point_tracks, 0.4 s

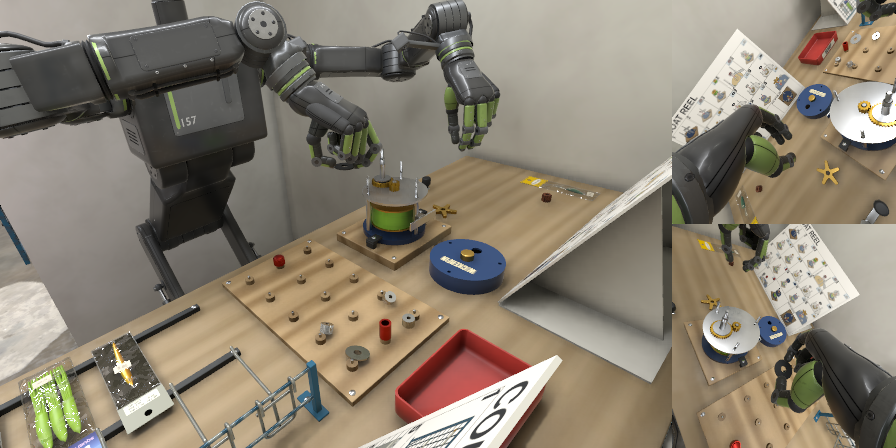R 14 -83 603, 7 86 50, 97 6 -24, 14, tips 17 26 106, 18 67 108, 6 44 65, -10 42 57, -22 41 52. L 234 -157 725, 7 86 50, -29 -46 84, 20, tips 15 -29 124, 24 -64 125, 6 -64 125, -10 -40 66, -21 -39 60. Base. Camera 408, -7 -87 -49
0: (339.2, 89.7, 0.543)
1: (333.2, 169.4, 0.607)
2: (354.8, 170.0, 0.599)
3: (0.017, 0.026, 0.106)
4: (0.018, 0.067, 0.108)
5: (0.006, 0.044, 0.065)
6: (-0.010, 0.042, 0.057)
7: (-0.022, 0.041, 0.052)
10: (466.5, 71.1, 0.665)
11: (454.4, 136.1, 0.742)
12: (466.4, 142.1, 0.708)
13: (0.015, -0.029, 0.124)
14: (0.024, -0.064, 0.125)
15: (0.006, -0.064, 0.125)
16: (-0.010, -0.040, 0.066)
17: (-0.021, -0.039, 0.060)
base: (0.000, 0.000, 0.000)

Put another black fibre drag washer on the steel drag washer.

0: (371.2, 74.1, 0.611)
1: (364.3, 147.3, 0.674)
2: (381.5, 147.5, 0.667)
3: (0.017, 0.028, 0.105)
4: (0.018, 0.062, 0.106)
6: (-0.011, 0.042, 0.057)
7: (-0.021, 0.040, 0.053)
10: (466.6, 71.0, 0.665)
11: (454.4, 136.1, 0.742)
12: (466.5, 142.1, 0.708)
13: (0.014, -0.029, 0.124)
15: (0.006, -0.065, 0.126)
16: (-0.010, -0.040, 0.065)
